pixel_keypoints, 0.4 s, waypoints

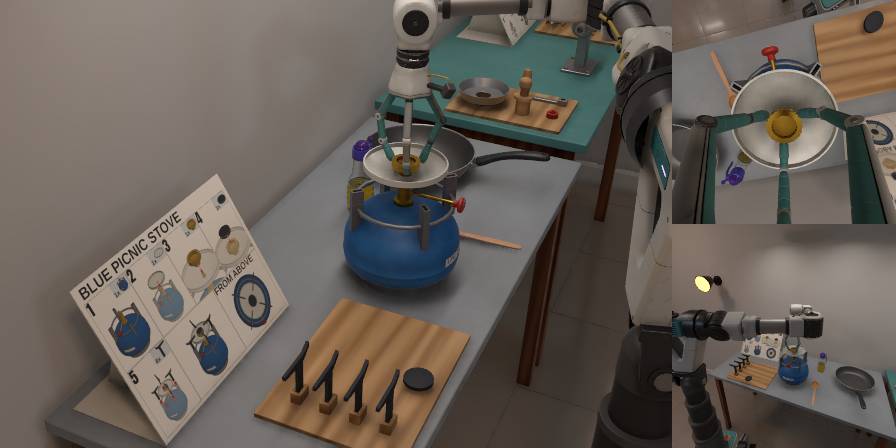R 138 -123 1736, -1 84 53, -93 19 -31, 54, tips 0 -32 198, 29 13 199, -31 18 199. Base. Camera 1089, 1 -85 -53

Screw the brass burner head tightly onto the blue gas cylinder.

R571320500589399501548409499t500492501i506507500m496502500 B500500500
